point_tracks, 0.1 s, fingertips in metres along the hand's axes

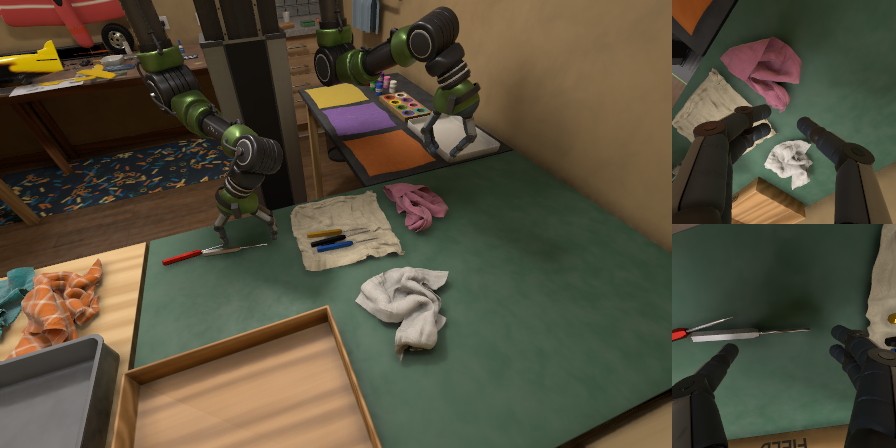R -219 30 768, 4 71 70, 98 -16 11, 102, tips 0 -61 146, 12 59 147, -12 59 146. L 252 -176 708, 3 72 70, 85 34 -39, 28, tips 0 23 145, 12 -22 146, -12 -22 147. Base. Camera 600, -4 -71 -70
0: (235.7, 198.3, 0.683)
1: (223.6, 238.8, 0.761)
2: (272.7, 230.7, 0.774)
3 thumb: (0.000, -0.061, 0.146)
4 index: (0.012, 0.059, 0.147)
5 middle: (-0.012, 0.059, 0.146)
10: (455.6, 95.5, 0.624)
11: (453.5, 150.0, 0.698)
12: (433.0, 144.9, 0.717)
13 thumb: (0.000, 0.023, 0.145)
14 index: (0.012, -0.022, 0.146)
15 middle: (-0.012, -0.022, 0.147)
base: (0.000, 0.000, 0.000)

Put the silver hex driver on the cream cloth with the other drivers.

0: (212.7, 201.9, 0.681)
1: (203.0, 241.9, 0.759)
2: (252.6, 234.7, 0.770)
3 thumb: (0.000, -0.061, 0.145)
10: (455.6, 95.5, 0.624)
11: (453.6, 150.0, 0.698)
12: (432.9, 144.9, 0.717)
14 index: (0.012, -0.023, 0.146)
